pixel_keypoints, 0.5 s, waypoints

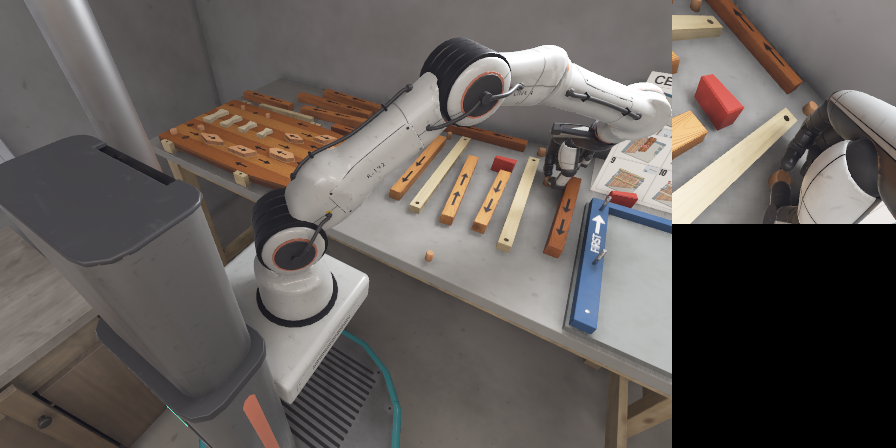R 581 -119 900, 1 73 69, 23 -67 70, 5, tips 24 45 154, 26 82 157, 9 62 102, -14 57 91, -31 56 82. Base. Camera 1409, -1 -73 -69

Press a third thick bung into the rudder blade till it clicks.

R737358475716422480714417474t501508497i501494497m500500493r500501494l500502495
